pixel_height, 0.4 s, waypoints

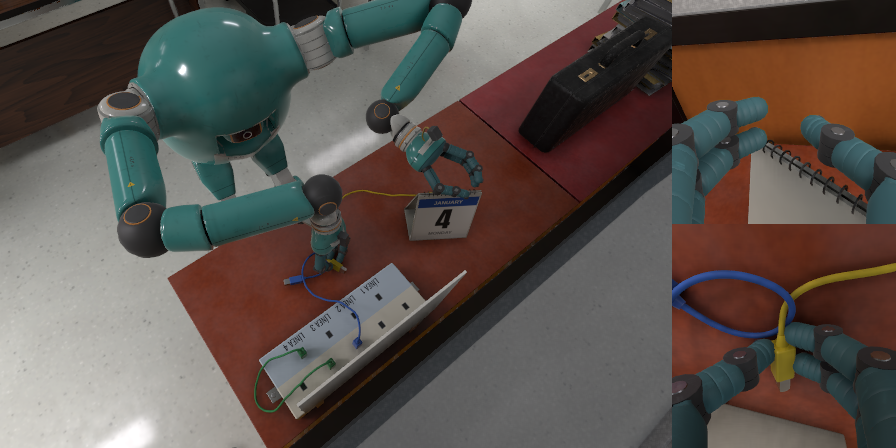R 9 826 340, 9 99 -12, 51 6 86, 7, tips 0 -14 144, 12 8 146, -12 13 146. L 289 682 450, 74 14 -65, -67 15 -73, 22, tips 0 20 145, 12 -19 146, -12 -19 147. Base. Camera 844, 2 89 46, 100 -2 0

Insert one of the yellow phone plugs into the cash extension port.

R331259025500500500493t500527484i500479489m500478489 L468185162t500501500i500499500m500499500 B500500500
